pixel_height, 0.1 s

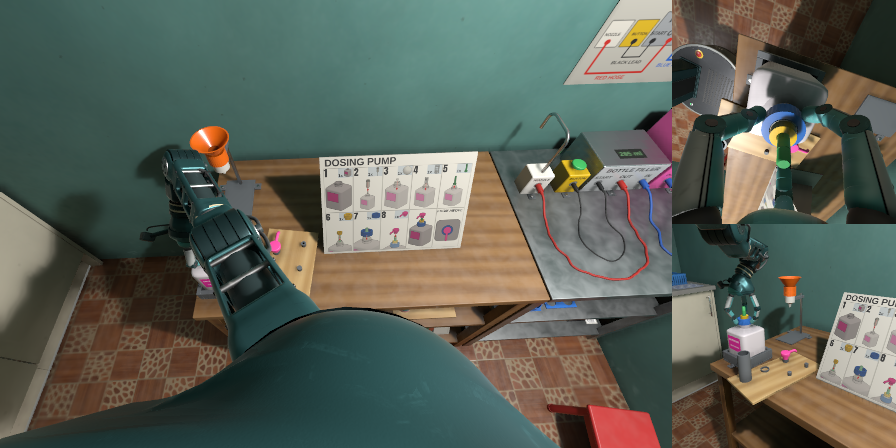R -318 711 367, 0 100 0, 18 0 98, 49, tips 0 -33 152, 28 16 152, -29 17 152. Base. Head 8 58. Camera 878, 0 85 53, 100 0 0

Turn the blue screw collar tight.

R208249165500527500496t500499500i497498500m502499500
